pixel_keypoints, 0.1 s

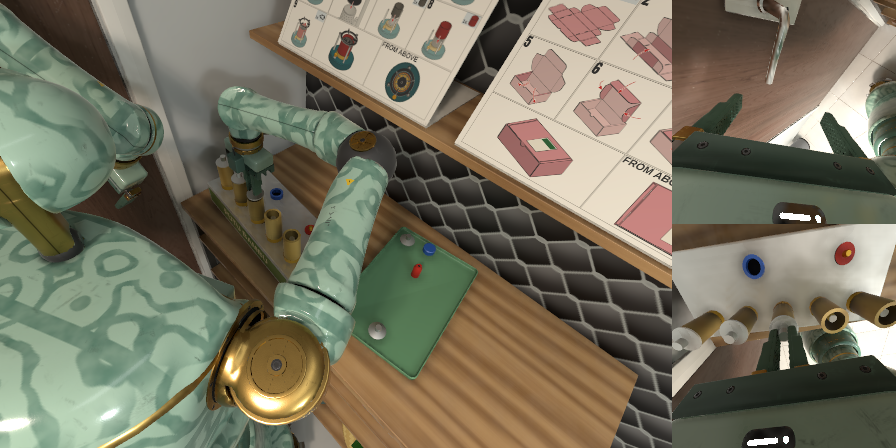R -194 -87 820, -7 64 76, 72 56 -41, 12. L -456 -90 671, -68 26 68, 55 80 23, 110. Base. Camera 772, 8 -64 -76

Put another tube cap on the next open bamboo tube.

R413386510415444505421450511 L282392502289470502243387502 B500500500
